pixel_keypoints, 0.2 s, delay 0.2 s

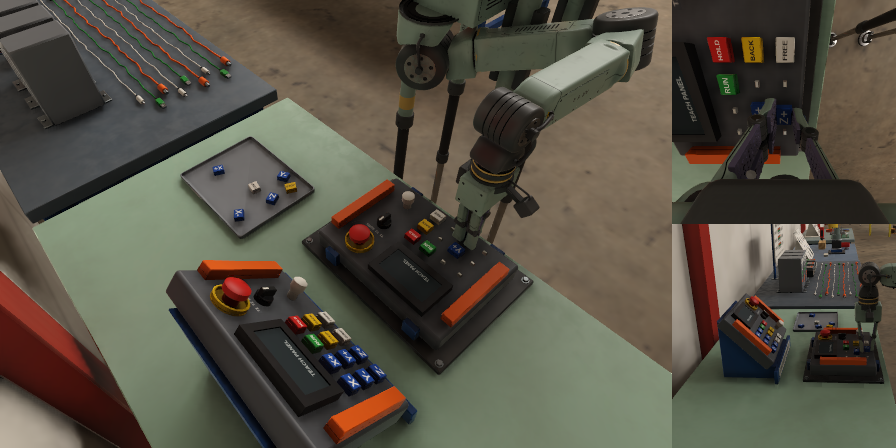R 242 13 799, 3 63 78, 76 -52 39, 19. Base. Camera 716, -3 -63 -77

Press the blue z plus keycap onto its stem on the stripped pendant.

R648444511628518515636509505 B500500500
